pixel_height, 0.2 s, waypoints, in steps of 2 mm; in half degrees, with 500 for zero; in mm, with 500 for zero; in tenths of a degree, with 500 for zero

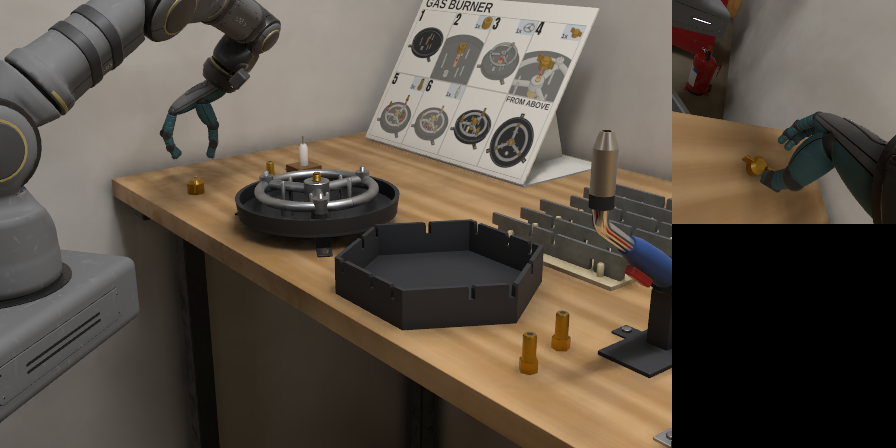R -233 337 1336, 0 100 0, -99 0 11, 42, tips 13 12 104, 18 66 105, 3 67 105. Base. Camera 1255, -1 33 94, 100 2 0

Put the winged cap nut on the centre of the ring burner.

R192155456501499499499t500500500i500500500m500500500 B500500500
